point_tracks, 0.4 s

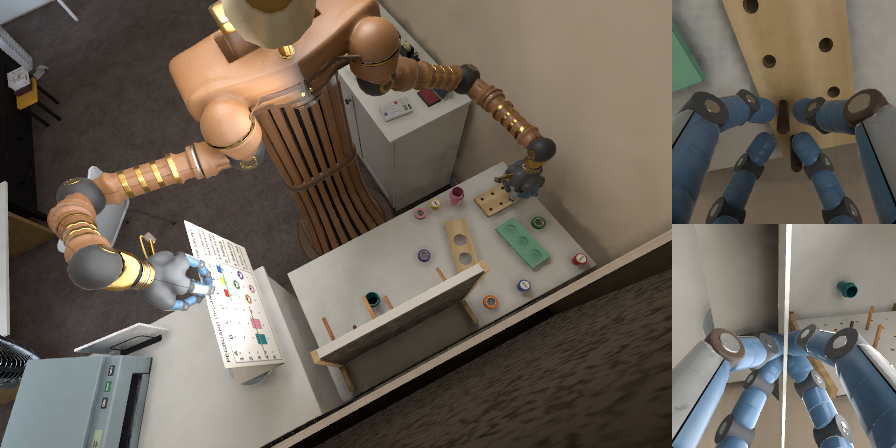R -334 160 868, 35 29 89, 89 18 -41, 3, tips 0 -10 178, 12 0 178, 1 12 179, -11 0 178. L 724 -130 1379, 16 40 90, -82 -45 35, 29, tips 0 24 179, 24 0 179, 0 -25 179, -24 0 179. Base. Camera 2141, -17 -40 -90
0: (166.0, 279.1, 0.761)
1: (200.1, 285.0, 0.872)
2: (206.6, 287.3, 0.863)
3: (0.000, -0.010, 0.178)
4: (0.012, 0.000, 0.178)
5: (0.001, 0.012, 0.179)
6: (-0.011, 0.000, 0.178)
10: (524.1, 175.2, 1.271)
11: (508.2, 188.4, 1.388)
12: (520.4, 193.5, 1.371)
13: (0.000, 0.024, 0.179)
14: (0.024, 0.000, 0.179)
15: (0.000, -0.025, 0.179)
16: (-0.024, 0.000, 0.179)
base: (0.000, 0.000, 0.000)

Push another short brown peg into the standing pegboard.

0: (165.8, 279.0, 0.760)
1: (200.3, 285.0, 0.871)
2: (206.1, 287.0, 0.863)
3: (-0.001, 0.007, 0.167)
4: (-0.005, -0.011, 0.167)
5: (-0.009, -0.006, 0.167)
6: (0.009, 0.007, 0.165)
10: (523.4, 176.1, 1.278)
11: (509.5, 190.0, 1.392)
12: (517.9, 193.5, 1.380)
13: (0.000, 0.016, 0.179)
14: (0.016, 0.000, 0.179)
15: (0.000, -0.016, 0.179)
16: (-0.016, 0.000, 0.179)
